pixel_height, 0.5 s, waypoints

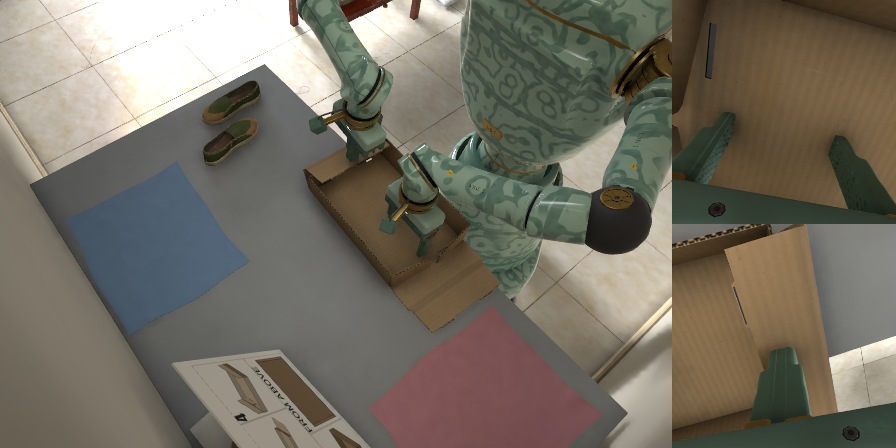R 50 852 690, -6 99 9, -57 -11 82, 0. L 158 911 538, 0 100 0, -59 0 81, 80. Base. Camera 926, 2 85 52, 100 -2 0

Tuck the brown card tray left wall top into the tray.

R350151075501499499554 L406236005500500500501 B500500500
